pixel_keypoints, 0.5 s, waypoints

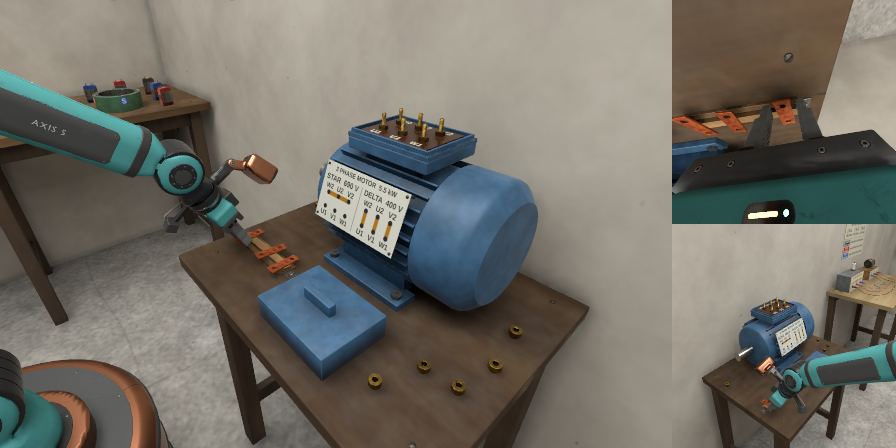R -215 27 853, 34 58 74, -70 -36 61, 34. Base. Camera 489, -1 -86 -52

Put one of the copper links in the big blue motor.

R372460492406513505402508481 B500500500
